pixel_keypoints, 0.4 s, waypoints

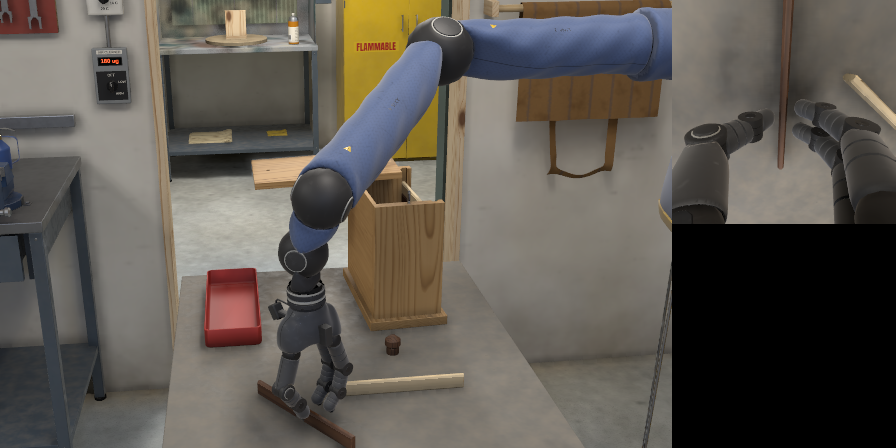R -37 288 1409, 5 93 36, 74 -27 61, 22, tips 0 -23 177, 15 21 178, -15 21 178. Base. Camera 797, -1 -94 -34

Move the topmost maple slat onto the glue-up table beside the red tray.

R502547536495652535516639535t500499500i500500500m500500500 B500500500
